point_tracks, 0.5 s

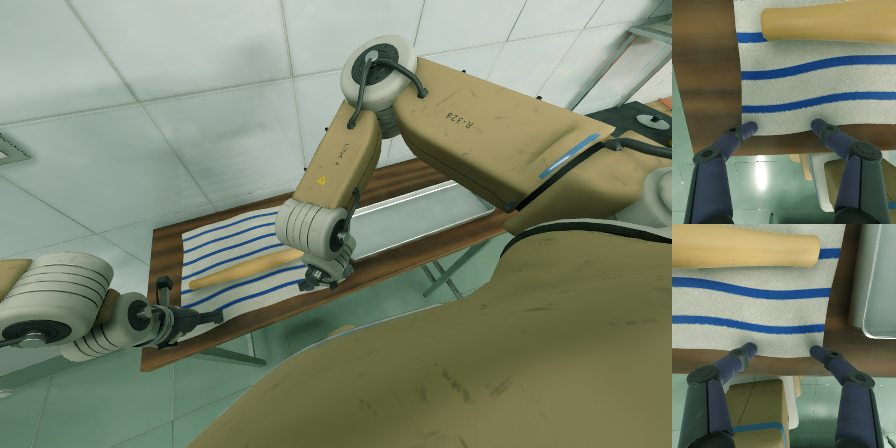R -24 143 558, -6 42 90, 94 -29 19, 61, tips 0 -40 146, 0 38 146. L -304 228 498, -7 42 90, 94 -28 20, 62, tips 0 40 146, 0 -39 146. Base. Camera 556, 0 -57 -82
0: (326.7, 268.8, 0.449)
1: (309.8, 285.9, 0.550)
2: (340.7, 274.8, 0.566)
3: (0.000, -0.040, 0.146)
4: (0.000, 0.038, 0.146)
10: (165.2, 324.7, 0.390)
11: (217.7, 318.6, 0.507)
12: (178.5, 332.5, 0.490)
13: (0.000, 0.040, 0.146)
14: (0.000, -0.039, 0.146)
base: (0.000, 0.000, 0.000)

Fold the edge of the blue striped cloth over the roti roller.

0: (323.6, 270.2, 0.450)
1: (312.8, 285.1, 0.554)
2: (332.7, 278.1, 0.564)
3: (0.000, -0.026, 0.145)
4: (0.000, 0.021, 0.144)
10: (169.8, 323.6, 0.394)
11: (214.6, 320.1, 0.507)
12: (189.5, 329.1, 0.497)
13: (0.000, 0.026, 0.144)
14: (0.000, -0.021, 0.144)
